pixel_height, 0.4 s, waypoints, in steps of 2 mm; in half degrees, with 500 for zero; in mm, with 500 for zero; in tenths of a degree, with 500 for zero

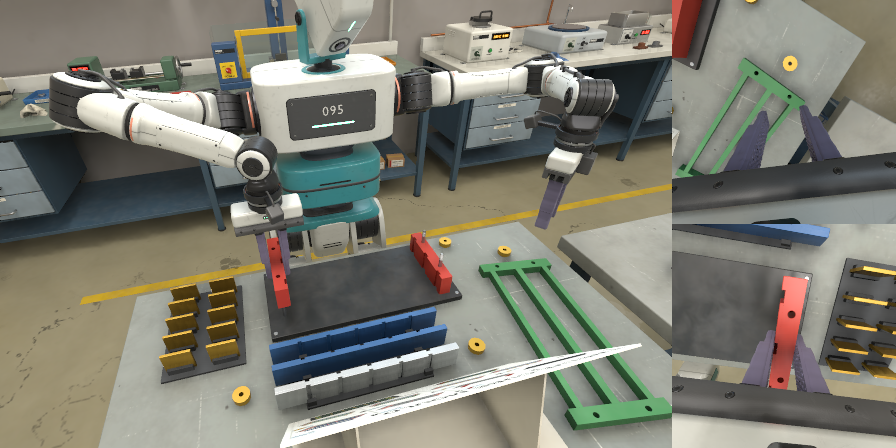R -147 535 581, 0 100 0, -97 0 -24, 26. L 440 483 666, 0 100 1, 64 0 76, 46. Base. Camera 1464, -3 59 81, 100 4 0

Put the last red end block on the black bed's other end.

R278274457500500500474 L545215491 B500500500
